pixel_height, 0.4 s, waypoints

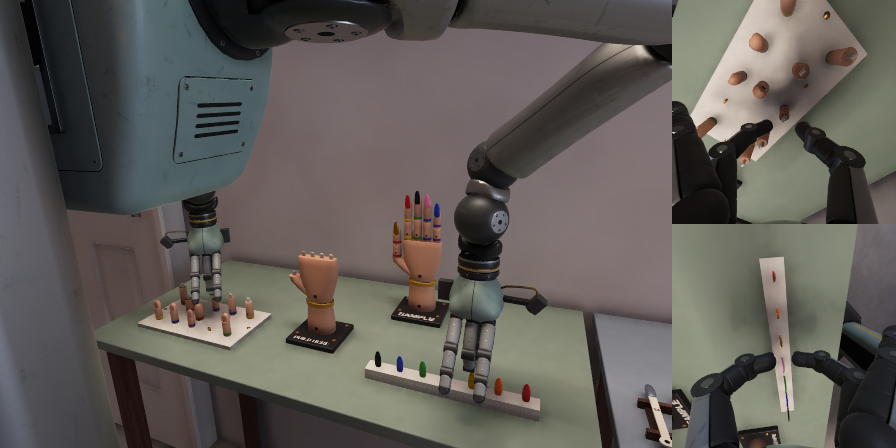R 196 405 583, -4 100 -8, -44 -9 -90, 16, tips 0 -18 129, 23 103 129, 0 16 131, -23 103 129. L -310 395 918, 0 100 -1, -18 1 98, 26, tips 0 23 145, 23 -102 130, 0 -21 147, -23 -103 129. Base. Camera 473, -1 27 96, 100 5 0

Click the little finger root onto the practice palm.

R472363068501500500499t500500500i500499500m500500500r500501500 L213291059500500500501t500500500i500500499m500500500r500500500 B500500500
